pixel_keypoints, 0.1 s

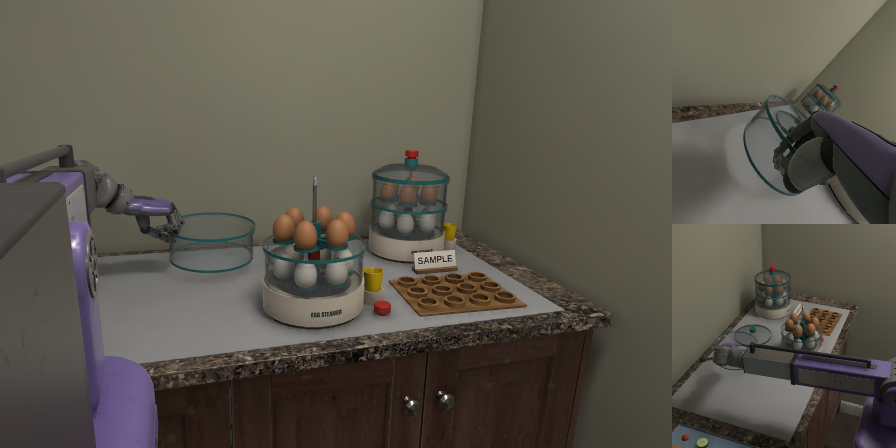R -381 35 1145, 23 86 45, 77 -44 46, 0, tips 21 47 116, 24 58 120, 5 55 118, -8 31 78, -18 32 70. Base. Camera 440, 3 -96 -27

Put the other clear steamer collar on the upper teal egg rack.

R312448498330521498338515498t503529476i497483493m500487492r500500500l501500501
